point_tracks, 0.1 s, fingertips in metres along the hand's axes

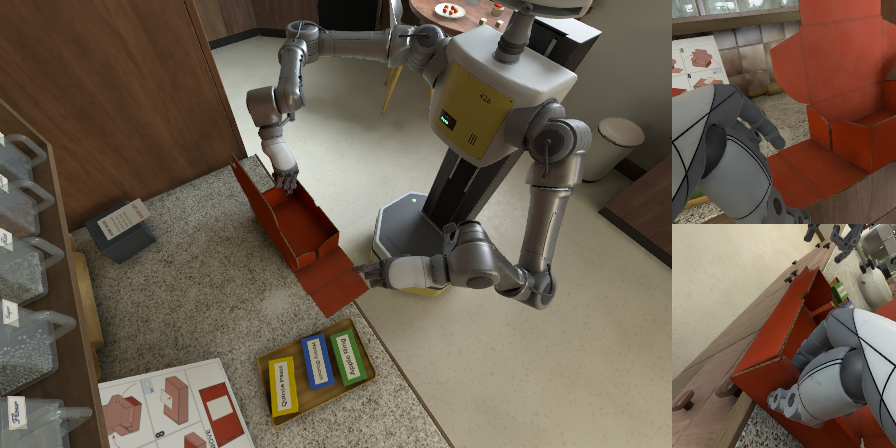R -155 -107 884, -22 66 72, 59 68 -43, 0, tips 18 48 133, 17 69 135, 7 48 68, -11 46 60. L 85 104 726, -52 13 85, 85 -7 53, 43, tips 12 -10 134, 16 -92 136, 7 -47 80, -11 -43 72. Base. Camera 1647, 0 -52 -85
0: (286.8, 153.0, 0.797)
1: (280.6, 184.5, 0.888)
2: (284.2, 188.7, 0.879)
3 thumb: (0.018, 0.048, 0.133)
4 index: (0.017, 0.069, 0.135)
5 middle: (0.007, 0.048, 0.068)
6 ring: (-0.011, 0.046, 0.060)
10: (405.9, 266.0, 0.624)
11: (380.3, 264.3, 0.743)
12: (359.8, 268.2, 0.709)
13 thumb: (0.012, -0.010, 0.134)
14 index: (0.016, -0.092, 0.136)
15 middle: (0.007, -0.047, 0.080)
16 ring: (-0.011, -0.043, 0.072)
base: (0.000, 0.000, 0.000)

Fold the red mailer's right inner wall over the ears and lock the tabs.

0: (286.7, 152.9, 0.797)
1: (280.6, 184.4, 0.888)
2: (284.1, 188.6, 0.879)
3 thumb: (0.018, 0.062, 0.128)
4 index: (0.019, 0.055, 0.131)
5 middle: (0.007, 0.049, 0.068)
6 ring: (-0.011, 0.047, 0.060)
10: (426.9, 279.6, 0.648)
11: (392.2, 272.1, 0.760)
12: (375.4, 277.6, 0.718)
13 thumb: (0.012, -0.009, 0.134)
16 ring: (-0.011, -0.044, 0.071)
